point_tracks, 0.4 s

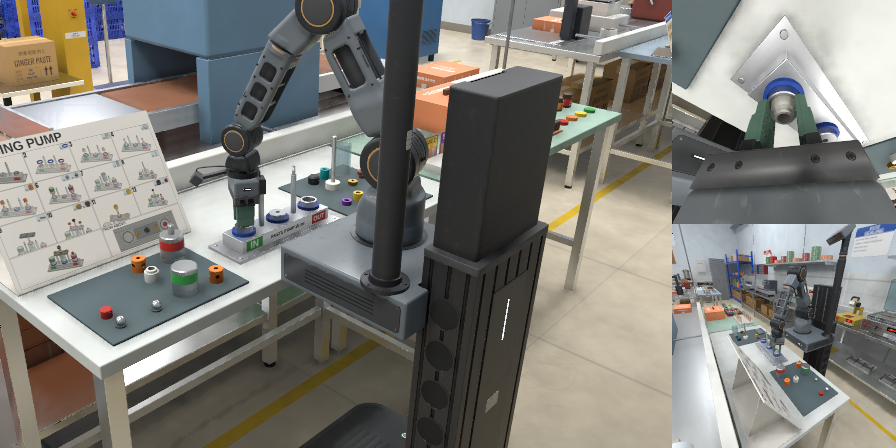R -206 -15 1563, -4 90 43, -29 -42 86, 28. Base. Camera 730, 4 -90 -43
0: (241.8, 165.8, 1.511)
1: (244.8, 220.7, 1.542)
2: (241.0, 211.9, 1.583)
base: (0.000, 0.000, 0.000)

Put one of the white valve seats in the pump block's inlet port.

0: (241.8, 167.8, 1.513)
1: (245.5, 223.9, 1.537)
2: (240.5, 212.4, 1.591)
